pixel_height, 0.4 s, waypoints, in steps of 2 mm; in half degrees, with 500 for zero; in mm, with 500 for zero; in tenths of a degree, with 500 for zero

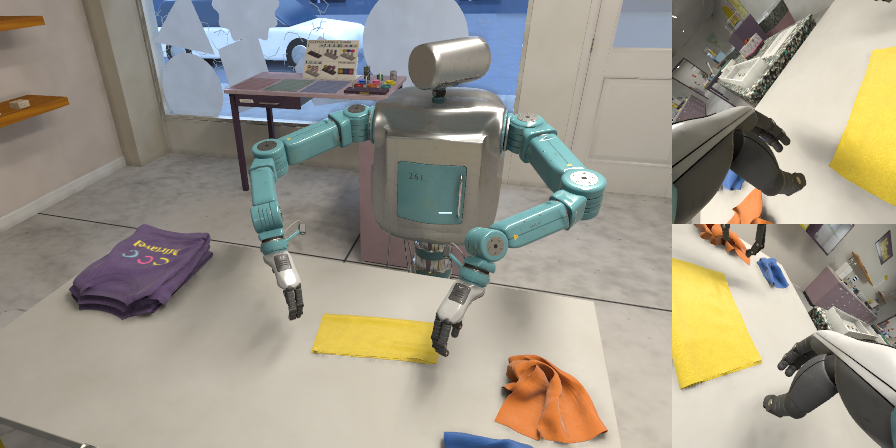R -134 725 922, 0 100 0, 35 0 -94, 42, tips 15 19 124, 21 75 125, 4 76 125. L 213 725 790, 0 100 0, 63 0 77, 46, tips 15 -16 124, 21 -77 126, 4 -77 126. Base. Camera 1618, -2 48 88, 100 4 0

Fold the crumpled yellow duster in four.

R310309437500457499497t500500500i500498500m500497500 L447339447500500500501t499500500i500500500m500500500
